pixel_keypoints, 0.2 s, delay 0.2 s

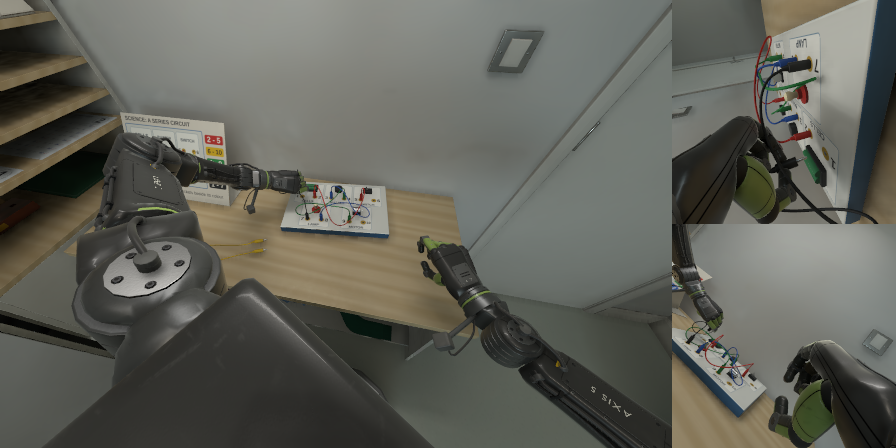R 204 76 538, -20 -8 98, -24 -96 -13, 9, tips 18 30 106, 18 64 107, 6 43 74, -10 40 66, -21 39 60. L -132 -149 842, 32 -27 91, -93 -26 25, 1, tips 17 -35 106, 19 -56 108, 7 -45 63, -10 -43 57, -22 -42 51. Base. Head 40 50. Camera 639, 0 -64 -77

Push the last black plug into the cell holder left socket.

R619567500584556501582535499t500500500i500500500m500500500r500500500l500500500 L448448509463441507466442510t501496498i501504498m500501500r500500500l501501501 B500500500
